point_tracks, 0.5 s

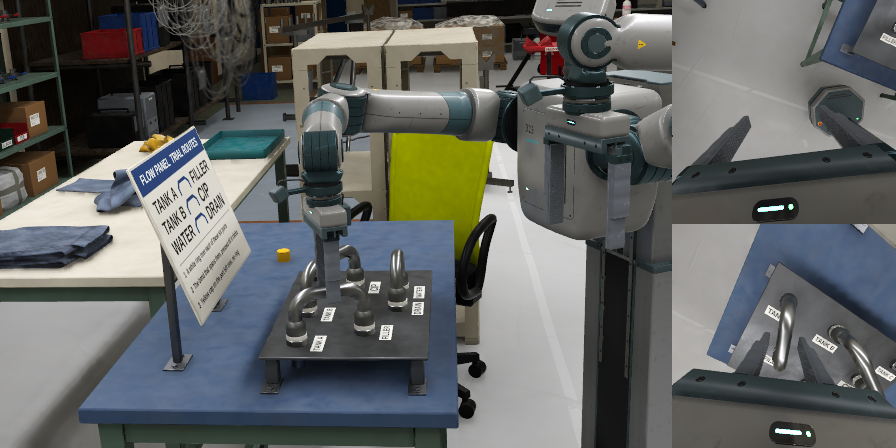R -13 122 1640, 5 96 28, -27 -25 93, 52. L 348 4 1271, 5 96 28, -36 -24 90, 128. Base. Camera 725, -5 -96 -28
0: (324.2, 226.6, 1.607)
1: (333.3, 296.4, 1.607)
2: (322.7, 283.7, 1.674)
10: (584.7, 142.1, 1.237)
11: (552.0, 213.6, 1.337)
12: (616.1, 239.6, 1.204)
base: (0.000, 0.000, 0.000)

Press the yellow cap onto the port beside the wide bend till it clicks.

0: (316.8, 189.5, 1.646)
1: (325.6, 257.7, 1.646)
2: (315.6, 246.7, 1.713)
10: (585.0, 142.3, 1.237)
11: (552.3, 213.9, 1.337)
12: (616.4, 239.9, 1.204)
